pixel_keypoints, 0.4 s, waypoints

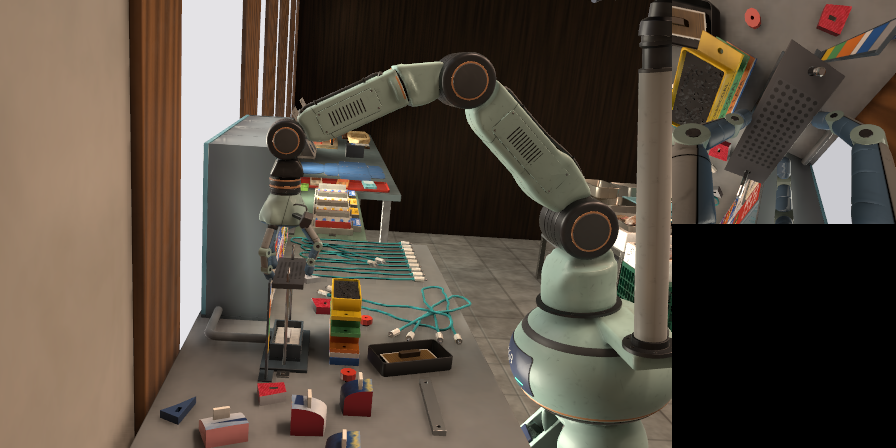R -103 86 1259, -4 97 22, -100 -3 -2, 73, tips 0 -49 146, 37 22 146, -37 21 146. Base. Camera 577, 7 -97 -25

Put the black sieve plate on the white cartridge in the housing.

R448533514465622515426619515t500507499i499496499m501496499 B500500500
